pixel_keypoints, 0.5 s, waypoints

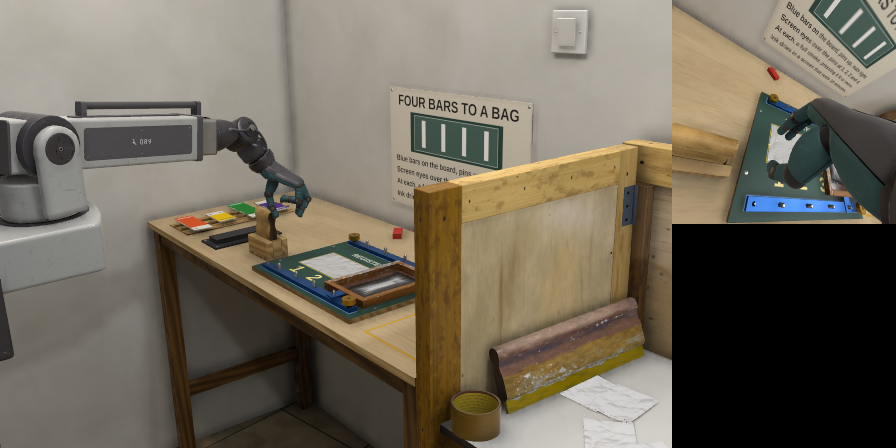R -118 -30 1858, 1 95 30, 96 -9 26, 42, tips 15 19 122, 24 76 123, 6 76 123, -8 32 78, -18 32 70. Base. Camera 645, -4 -96 -29

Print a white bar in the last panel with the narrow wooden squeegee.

R424408539416481532439473542t500500500i500500500m500500500r500500499l500500501 B500500500
